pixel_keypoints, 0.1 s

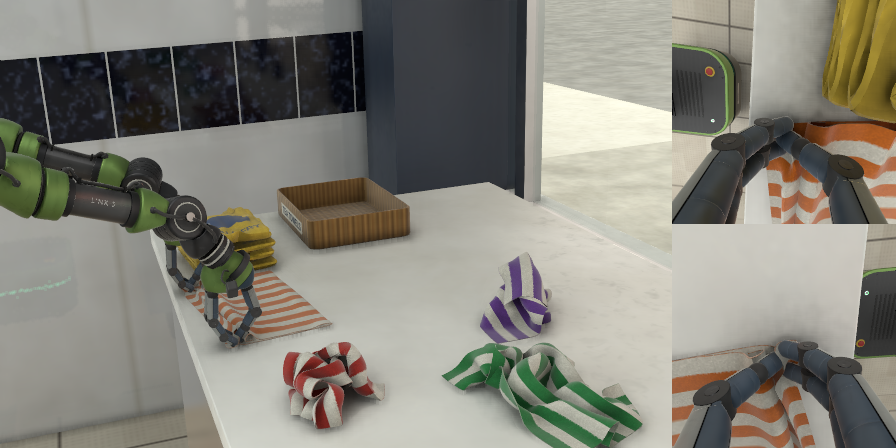R -178 193 1488, 6 95 30, -95 15 -28, 0, tips 0 -9 145, 12 3 146, -12 5 146. L -297 120 1739, 5 95 30, 94 -15 31, 0, tips 0 1 144, 12 0 146, -12 -2 146. Base. Camera 644, -5 -95 -30

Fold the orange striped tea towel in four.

R387565498400659498389662498t500524486i500481490m500483491 L346500498358582499348585499t500479487i500518490m500517491 B500500500
